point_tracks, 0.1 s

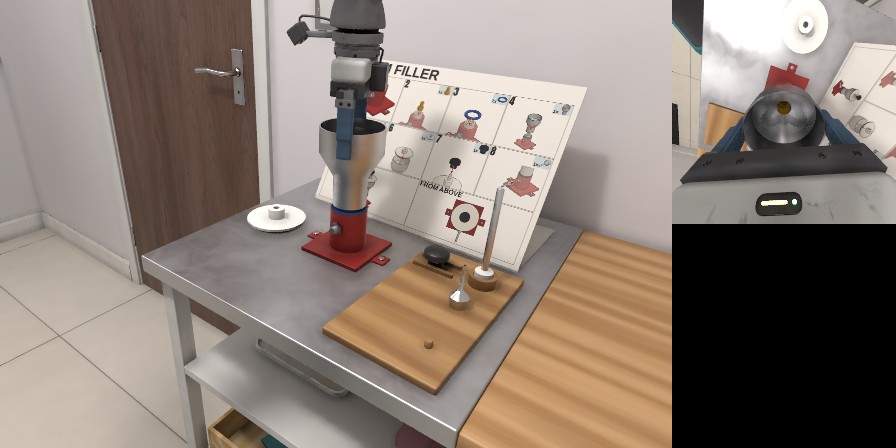R 23 -126 708, -4 89 45, 22 -43 87, 98. Camera 1241, 3 -89 -45
0: (355.6, 55.0, 0.653)
1: (342.3, 151.0, 0.656)
2: (357.6, 128.9, 0.760)

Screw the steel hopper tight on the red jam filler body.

0: (356.5, 54.3, 0.655)
1: (327.4, 145.7, 0.671)
2: (373.9, 132.3, 0.745)
